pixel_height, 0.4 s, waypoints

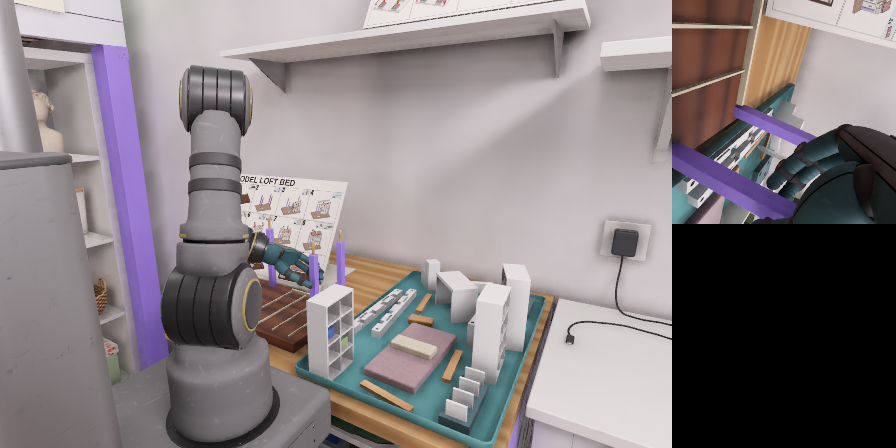R -53 323 769, 75 50 -44, 50 2 86, 23, tips 13 22 105, 20 57 106, 6 57 105. Base. Camera 438, 0 26 97, 100 2 0

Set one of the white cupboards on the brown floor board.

R305272129501501501503t500499500i500501500m499502500
